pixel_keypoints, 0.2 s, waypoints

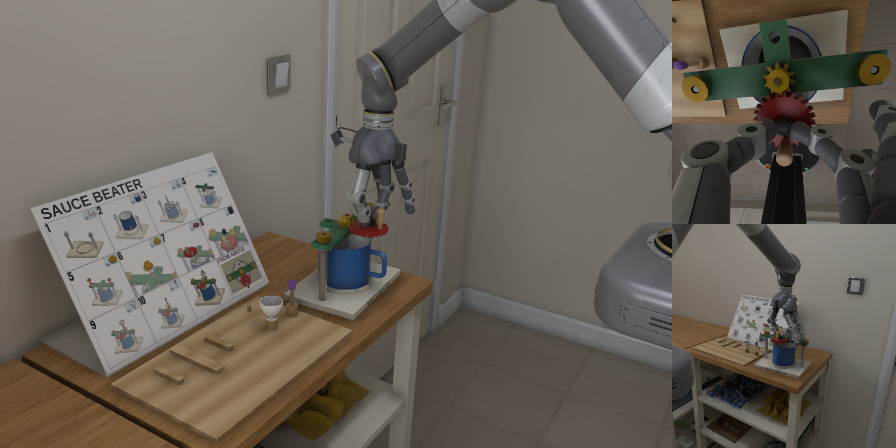R 69 -21 1346, -6 94 33, 61 -23 76, 13, tips 0 -20 176, 30 98 175, 0 17 178, -30 101 174. Camera 669, 3 -93 -38

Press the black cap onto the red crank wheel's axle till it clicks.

R538393500528484498539478502t500497500i500500500m500503500r500501499
